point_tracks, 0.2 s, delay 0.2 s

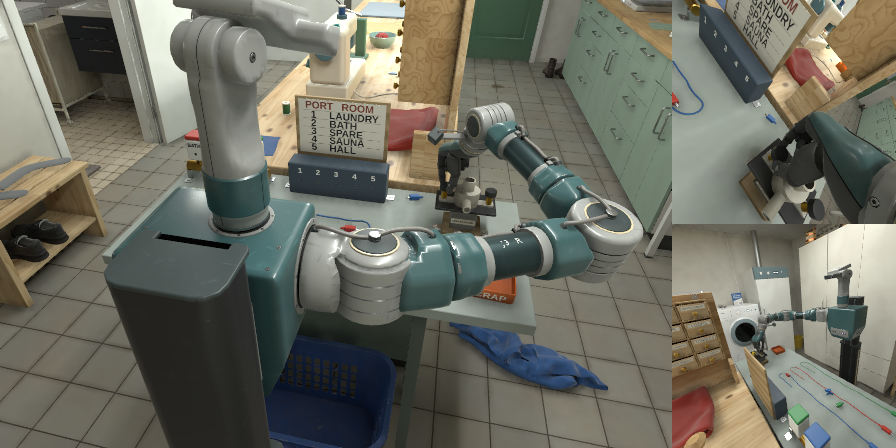R 261 -94 1084, 0 82 58, -20 -57 80, 9, tips 15 30 124, 16 66 125, 7 43 65, -10 42 57, -22 41 52. Base. Camera 1558, 0 -82 -58
0: (453.5, 136.0, 1.015)
1: (448.3, 186.3, 1.072)
2: (443.3, 180.1, 1.096)
3: (0.015, 0.030, 0.124)
4: (0.016, 0.066, 0.125)
5: (0.007, 0.043, 0.065)
6: (-0.010, 0.042, 0.057)
7: (-0.022, 0.041, 0.052)
base: (0.000, 0.000, 0.000)

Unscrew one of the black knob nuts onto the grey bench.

0: (453.5, 135.7, 1.015)
1: (450.1, 185.7, 1.074)
2: (440.9, 179.7, 1.096)
3: (0.015, 0.028, 0.124)
4: (0.016, 0.067, 0.125)
6: (-0.010, 0.040, 0.059)
7: (-0.021, 0.041, 0.053)
